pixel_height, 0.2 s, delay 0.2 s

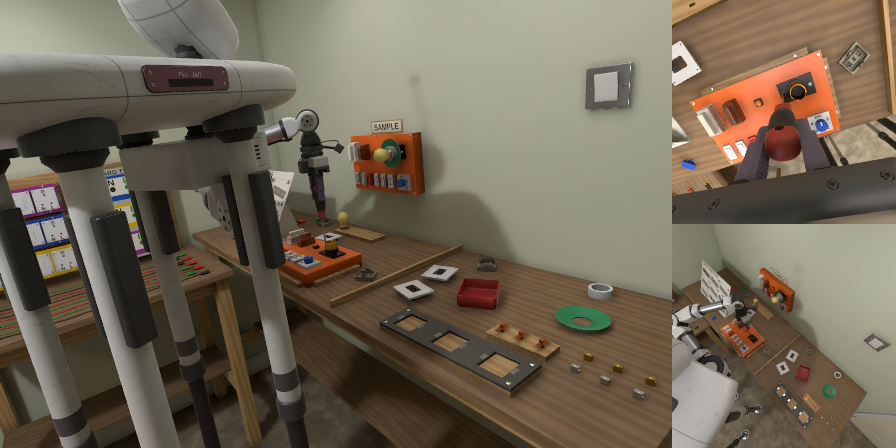R -85 238 1223, 0 100 0, 46 0 -89, 31. Base. Camera 465, -3 26 96, 99 13 0

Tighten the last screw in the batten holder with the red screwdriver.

R317196224500515500490 B500500500
